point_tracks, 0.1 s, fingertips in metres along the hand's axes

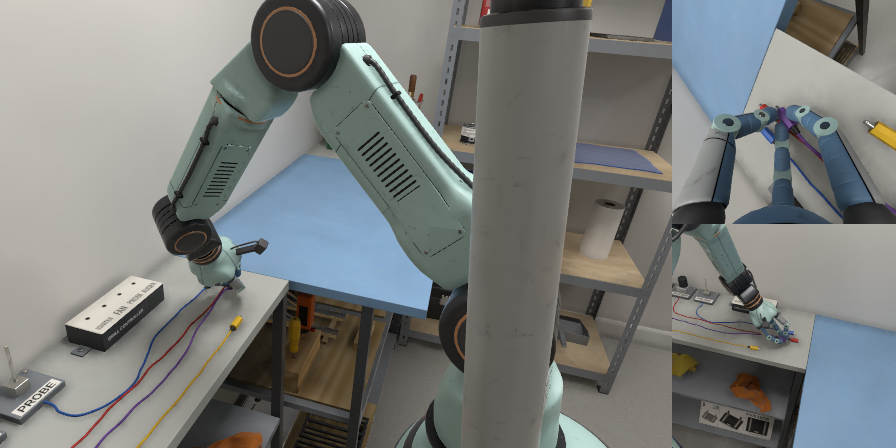R -208 113 937, 11 45 88, -30 86 -41, 13, tips 0 -17 147, 12 4 151, -13 4 151. Base. Camera 556, 7 -90 -42
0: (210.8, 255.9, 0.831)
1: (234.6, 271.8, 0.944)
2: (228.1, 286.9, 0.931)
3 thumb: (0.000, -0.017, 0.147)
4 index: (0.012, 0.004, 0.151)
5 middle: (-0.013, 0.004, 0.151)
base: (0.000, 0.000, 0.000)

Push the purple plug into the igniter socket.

0: (205.8, 241.2, 0.840)
1: (225.2, 271.9, 0.940)
2: (219.4, 279.9, 0.929)
4 index: (-0.002, 0.002, 0.145)
5 middle: (0.001, 0.002, 0.146)
